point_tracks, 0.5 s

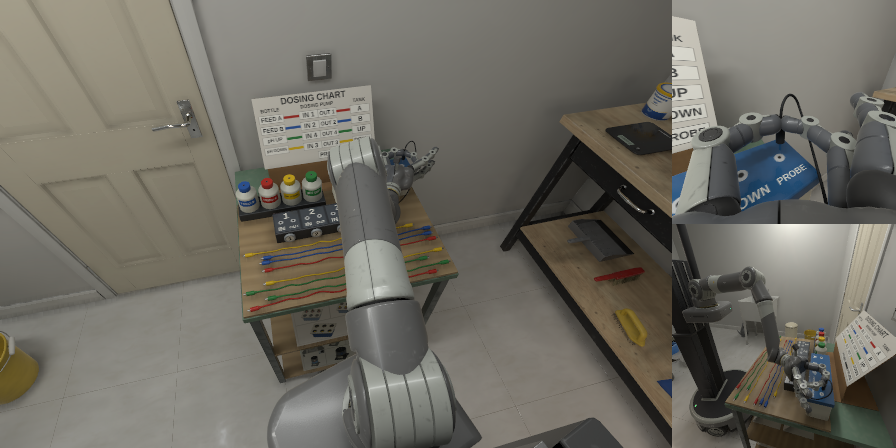R 243 -252 1145, 36 -78 51, 93 27 -23, 0, tips 0 -15 158, 30 95 176, 0 5 161, -30 95 176. Base. Head -28 50. Camera 1665, 0 -64 -77
0: (395.6, 175.3, 1.084)
1: (401.8, 150.4, 1.148)
2: (407.4, 151.7, 1.143)
3: (0.000, -0.015, 0.158)
4: (0.030, 0.095, 0.176)
5: (0.000, 0.005, 0.161)
6: (-0.030, 0.095, 0.176)
base: (0.000, 0.000, 0.000)
head: (-0.480, 0.878)

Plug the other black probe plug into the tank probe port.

0: (394.9, 178.8, 1.097)
1: (401.1, 153.9, 1.160)
2: (406.7, 155.2, 1.156)
3: (0.000, 0.002, 0.148)
5: (0.000, -0.021, 0.141)
